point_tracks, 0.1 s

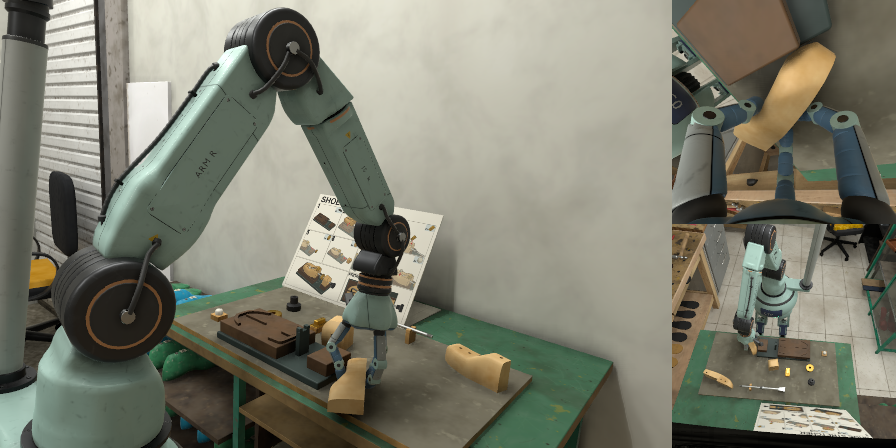R 45 265 836, -13 99 3, 98 14 -12, 34, tips 0 -34 147, 15 12 144, -17 13 144. Base. Camera 465, 5 -98 -20
0: (370.4, 307.6, 0.833)
1: (345.8, 372.8, 0.840)
2: (376.3, 378.2, 0.833)
3: (0.000, -0.034, 0.147)
4: (0.015, 0.012, 0.144)
5: (-0.017, 0.013, 0.144)
base: (0.000, 0.000, 0.000)

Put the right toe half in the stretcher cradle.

0: (371.7, 296.5, 0.826)
1: (351.6, 362.7, 0.835)
2: (373.7, 366.4, 0.830)
3: (0.000, -0.018, 0.142)
4: (0.013, 0.001, 0.141)
5: (-0.015, 0.001, 0.141)
